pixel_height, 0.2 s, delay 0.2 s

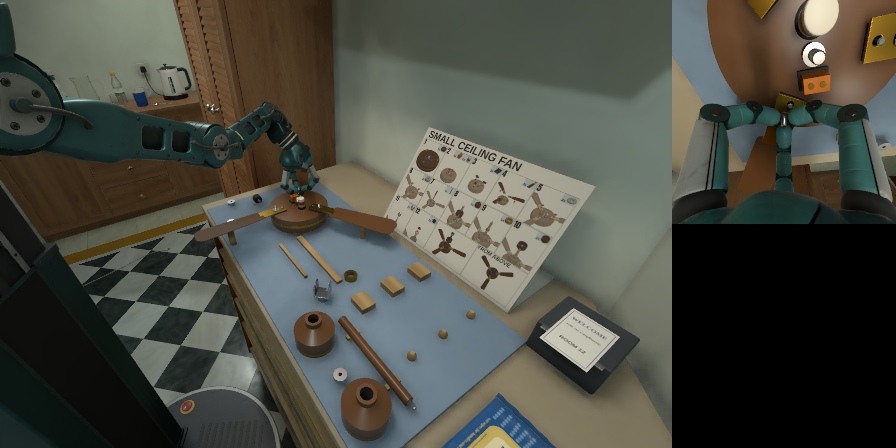R -128 498 882, 0 100 0, -99 0 13, 12, tips 0 -14 136, 13 7 137, -12 7 136. Base. Camera 566, -1 58 81, 100 2 0

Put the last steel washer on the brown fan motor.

R298191067500500500498t500500499i500500499m500500500 B500500500
